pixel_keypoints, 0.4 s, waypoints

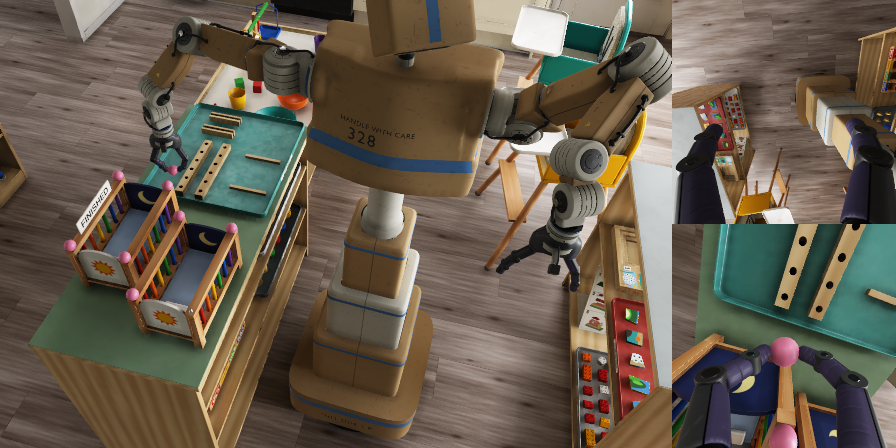R -515 -176 1816, -4 65 76, 100 -1 6, 25, tips 0 -20 145, 0 21 146. L 415 110 1187, -3 65 76, -96 -23 16, 126, tips 0 75 146, 0 -74 147. Base. Camera 1439, 4 -65 -76

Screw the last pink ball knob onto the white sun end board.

R329372500331415500342415500t500516494i500476490 L718523500664565500735591500 B537509500
